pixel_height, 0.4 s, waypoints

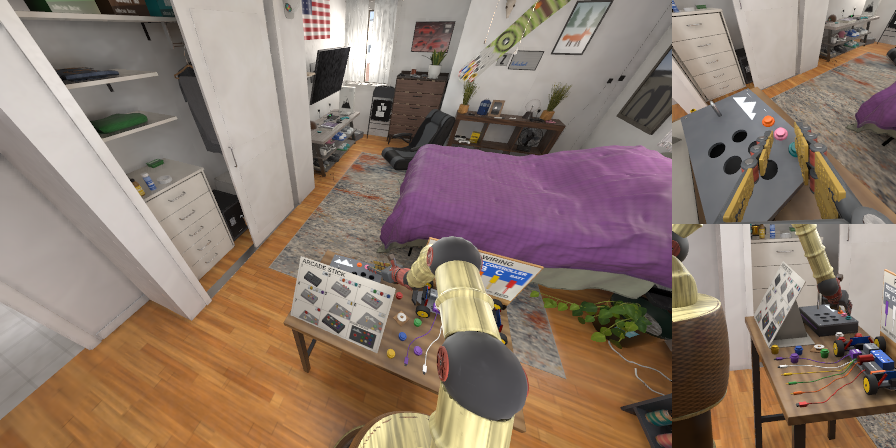R 194 920 727, -43 57 70, 85 0 52, 35. Base. Camera 1021, 0 66 76, 100 0 0

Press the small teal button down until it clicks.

R372268083500499500500
